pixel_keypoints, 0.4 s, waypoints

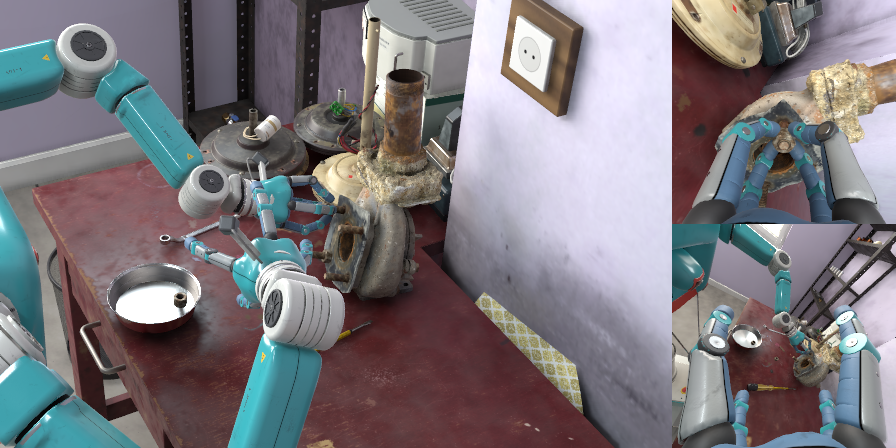R -105 26 1371, -33 -32 89, 93 3 36, 126, tips 0 -73 123, 72 0 123, 0 72 123, -72 0 123. L -16 -26 1868, 90 11 41, 16 -98 -8, 17, tips 0 15 123, 15 0 123, 0 -15 123, -15 0 122. Camera 1227, 5 -80 -60

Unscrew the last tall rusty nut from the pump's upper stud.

R442585500 L423461500488468505490481495t500489494i484500491m500517490r515500492
